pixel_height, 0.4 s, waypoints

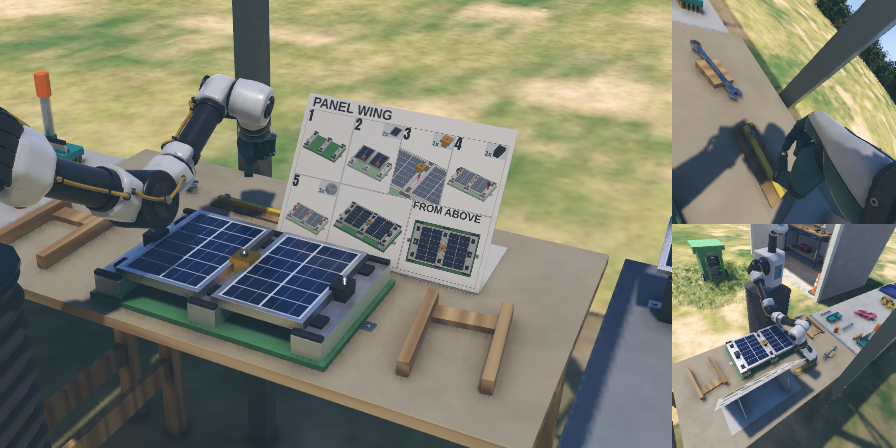R -165 724 1586, 0 100 0, -5 0 100, 2, tips 18 33 107, 18 57 108, 6 43 68, -9 40 60, -21 39 55. Base. Camera 811, 1 47 88, 100 -2 0

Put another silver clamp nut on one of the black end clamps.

R251167126499469501498t500505497i501493496m500500496r500501497l500501498 B500500500
